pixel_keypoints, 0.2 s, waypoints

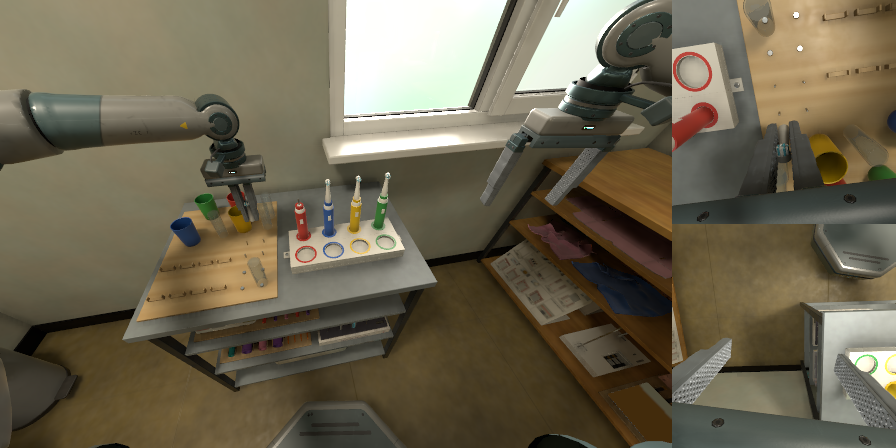R 380 -54 460, 0 72 70, -100 1 -1, 128. L -234 -23 618, 0 71 70, -98 13 -14, 14. Base. Camera 1323, 0 -71 -70

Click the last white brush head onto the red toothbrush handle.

R723375500718459500647460500 L415400437424463447431462444 B500500500
